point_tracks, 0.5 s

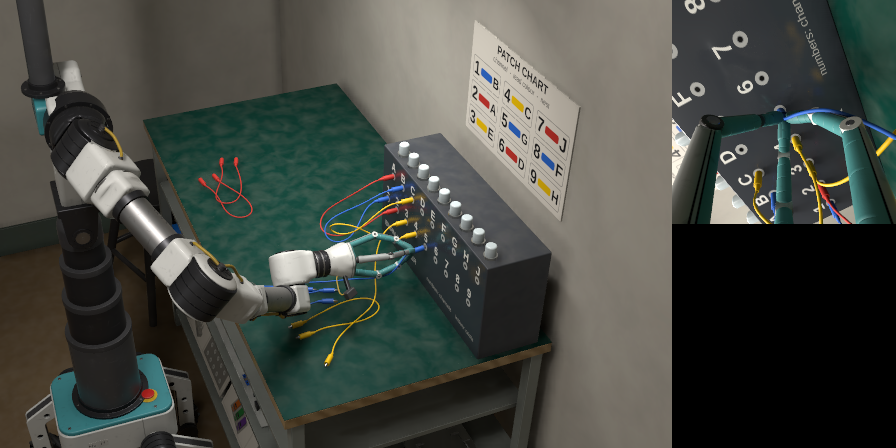R 165 61 2243, 92 -12 36, -37 -1 93, 0, tips 0 -7 199, 7 5 199, -3 2 199. Base. Camera 1489, 0 -81 -59
0: (359.5, 257.1, 2.200)
1: (409.9, 250.1, 2.234)
2: (406.0, 249.8, 2.253)
3: (0.000, -0.007, 0.199)
4: (0.007, 0.005, 0.199)
5: (-0.003, 0.002, 0.199)
base: (0.000, 0.000, 0.000)

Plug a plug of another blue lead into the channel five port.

0: (361.0, 255.2, 2.200)
1: (414.0, 248.8, 2.222)
2: (404.7, 247.6, 2.266)
3: (0.000, 0.012, 0.190)
4: (-0.020, -0.011, 0.185)
5: (0.023, -0.013, 0.185)
